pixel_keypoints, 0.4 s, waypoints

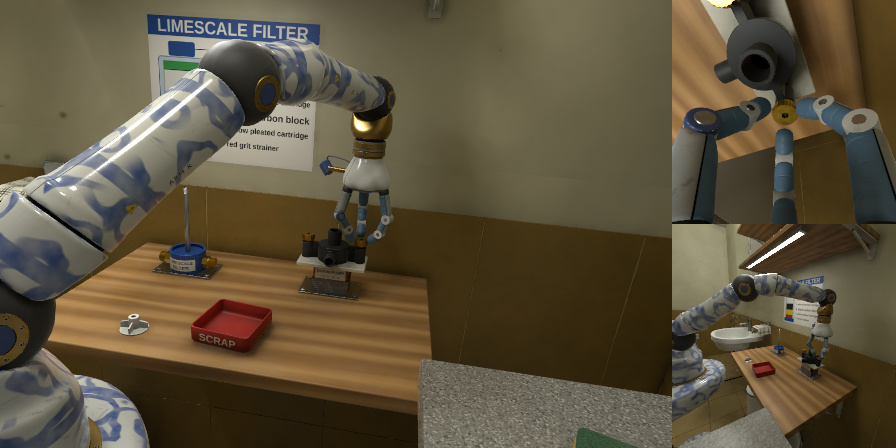R 49 19 866, -7 95 30, 88 -8 46, 27, tips 0 -22 147, 18 11 146, -19 11 147. Base. Camera 414, 7 -95 -32

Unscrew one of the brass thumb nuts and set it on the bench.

R530424500512513522538519479t500500499i501500500m499500499 B501500500
